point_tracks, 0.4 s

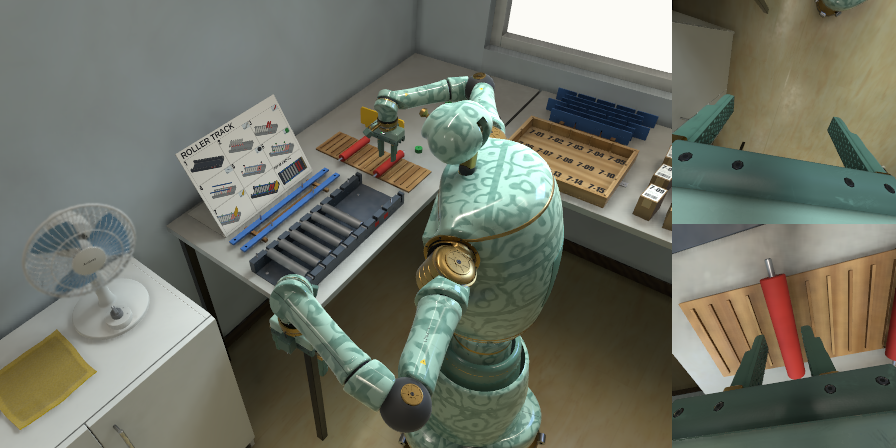R 179 -239 1889, 6 72 69, -76 -42 49, 40. L -77 292 1199, 4 72 69, 82 37 -44, 110. Base. Camera 1998, -5 -73 -69
0: (386.6, 125.3, 1.806)
1: (393.4, 157.5, 1.875)
2: (379.4, 151.4, 1.904)
10: (295.2, 323.2, 1.116)
11: (324.1, 369.8, 1.170)
12: (277.6, 341.5, 1.227)
base: (0.000, 0.000, 0.000)

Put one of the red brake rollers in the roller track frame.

0: (386.6, 134.6, 1.832)
1: (393.0, 166.1, 1.900)
2: (379.2, 159.9, 1.930)
10: (295.1, 323.1, 1.116)
11: (324.1, 369.7, 1.170)
12: (277.6, 341.5, 1.228)
